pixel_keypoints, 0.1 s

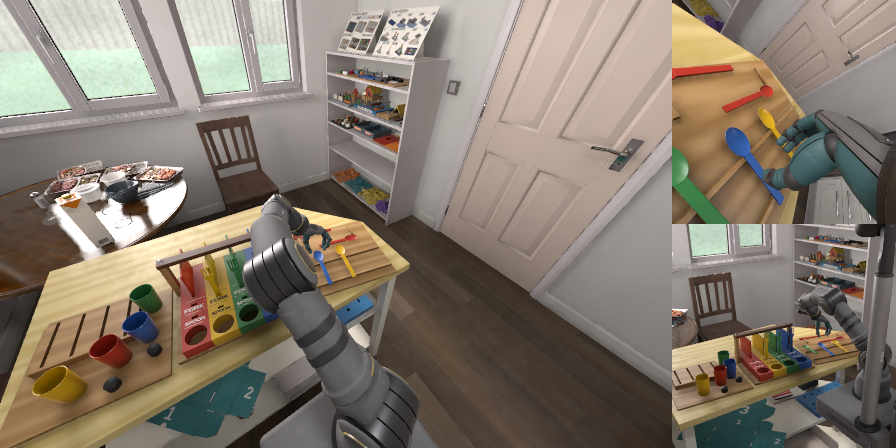R -63 80 787, 4 83 55, 88 -29 37, 34, tips 12 16 105, 18 62 105, 4 62 105. Base. Head -33 39. Camera 661, 0 -77 -63

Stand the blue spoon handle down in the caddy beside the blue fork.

R483497503480545508492539498t500499500i500501499m500500500 B500500500
